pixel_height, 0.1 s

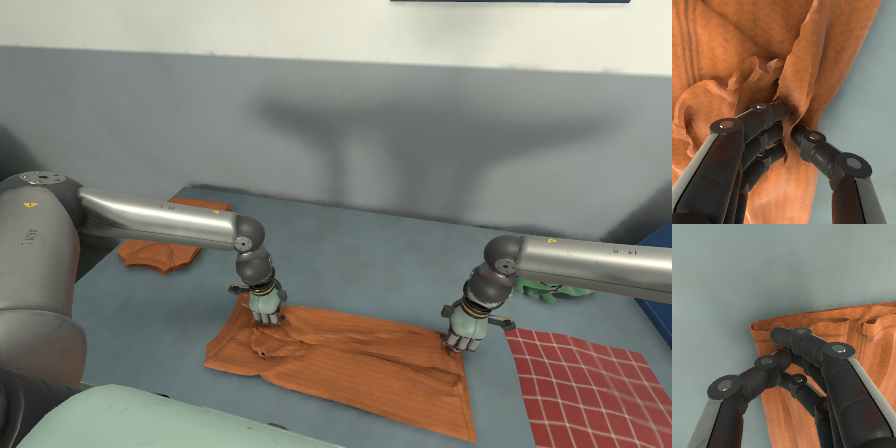R 307 655 222, -2 99 -13, -20 -13 -97, 0, tips 0 -1 143, 23 -3 144, 0 9 149, -23 -6 144. L -177 659 293, 1 100 -3, 19 3 98, 4, tips 0 15 147, 23 -3 148, 0 -7 148, -23 -3 148. Base. Head 12 45. Camera 693, 0 71 71, 100 0 0

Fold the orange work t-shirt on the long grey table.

R452338039498500501500t500508496i500500500m500486495r500500500 L273311041499500500496t500491497i500503499m500505498r500505498
